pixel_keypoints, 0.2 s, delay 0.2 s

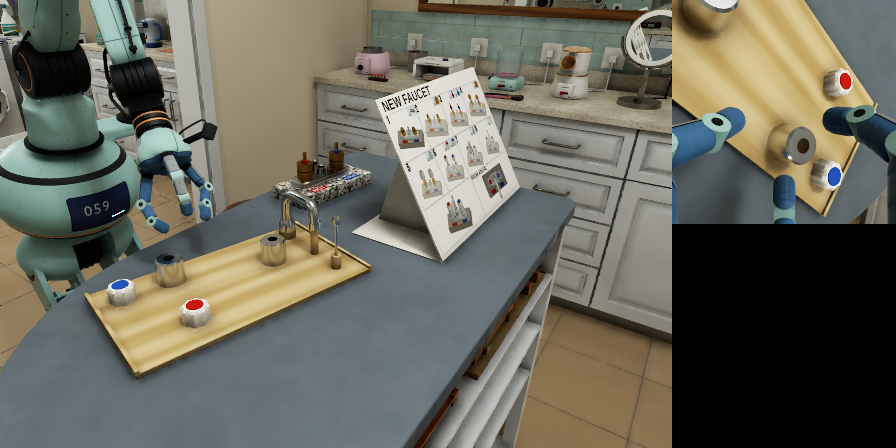R -249 -15 817, 37 91 -16, -59 11 -80, 63, tips 0 -39 146, 34 20 146, -34 20 147. Camera 1292, 0 -89 -45

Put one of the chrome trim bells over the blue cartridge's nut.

R316417487354515474312517477i500500500m500500500
